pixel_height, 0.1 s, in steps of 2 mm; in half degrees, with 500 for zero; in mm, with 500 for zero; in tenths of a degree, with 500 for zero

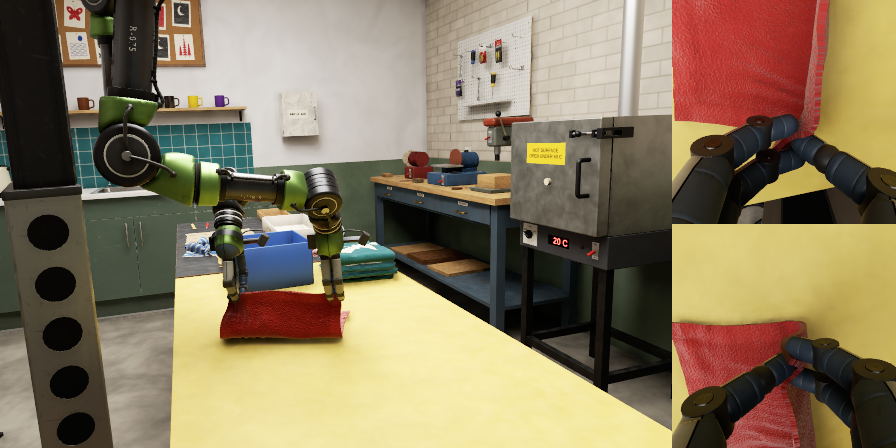R -14 326 1028, 7 100 1, -6 1 -100, 0, tips 0 0 143, 12 10 146, -12 10 145. L -229 327 1047, 6 100 1, -5 1 -100, 0, tips 0 14 142, 12 1 145, -12 9 141. Base. Camera 1227, -1 17 99, 100 4 0

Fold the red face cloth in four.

R336290449494500501500t500521487i500481491m500483492 L239292448494500501501t500482491i500518490m500508495 B500500500
